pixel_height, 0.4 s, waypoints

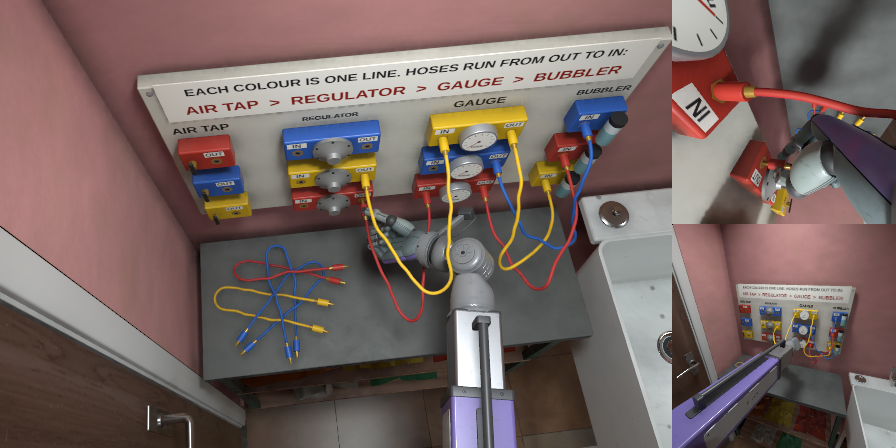R 62 1046 472, -80 -13 59, -17 99 -2, 0, tips 12 38 122, 17 60 122, 7 33 70, -8 28 64, -17 31 56. Base. Camera 1277, 0 92 40, 100 0 0

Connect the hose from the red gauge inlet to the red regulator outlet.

R365210235500500500500t508537478i506462481m500500500r500500499l501500501 B500500500
